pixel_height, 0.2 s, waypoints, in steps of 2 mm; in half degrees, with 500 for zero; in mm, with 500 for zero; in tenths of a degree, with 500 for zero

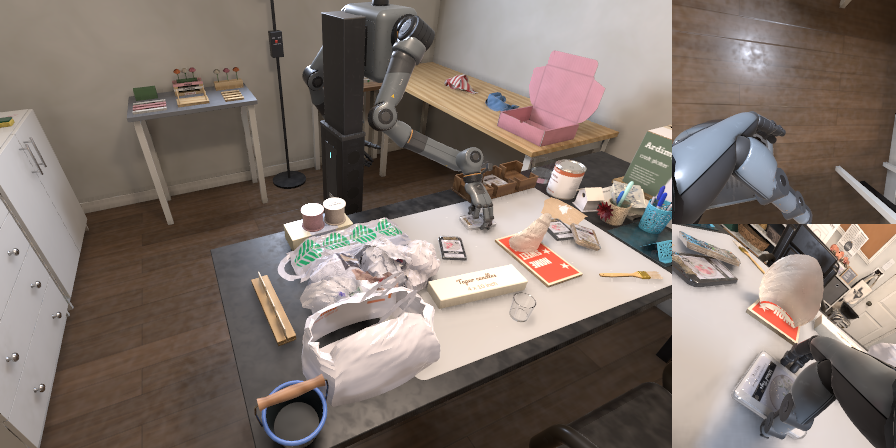R 511 800 1117, -1 100 -2, 25 -1 -97, 80, tips 16 -2 124, 28 95 125, 6 93 125, -13 41 67. L 201 915 1893, 86 41 -30, 30 -89 -35, 96, tips 17 13 122, 29 -106 123, 6 -107 125, -18 -107 121. Base. Camera 1570, -1 59 81, 100 1 0

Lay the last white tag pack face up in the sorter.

R477218385500500500480t501518501i499490500m500491499r500500497 L374154327500500500500m500500500 B500500500
